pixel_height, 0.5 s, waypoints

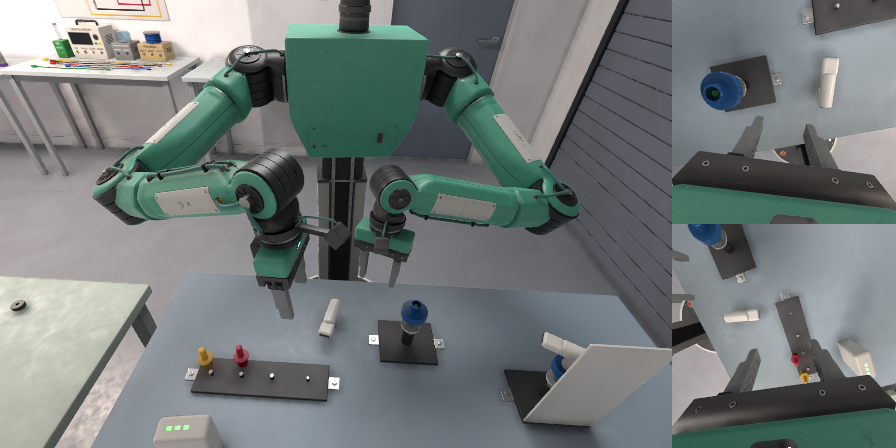R -60 430 359, 10 99 -3, -19 -1 -98, 66. L 102 527 492, -4 99 -10, -91 1 41, 55. Camera 676, 1 62 79, 100 -2 0

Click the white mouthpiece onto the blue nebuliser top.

R227293244500502496500 L335297090510485496500
